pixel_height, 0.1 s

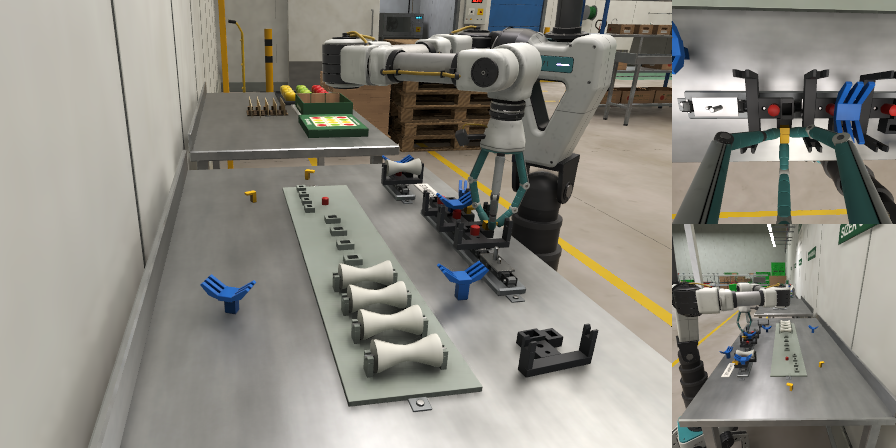R 310 375 977, 1 100 3, 33 -3 94, 13, tips 0 -12 199, 12 7 199, -11 7 199. Base. Camera 438, 1 37 93, 100 -2 0

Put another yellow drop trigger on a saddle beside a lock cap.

R492221062500500500487t500504499i495496498m504498499
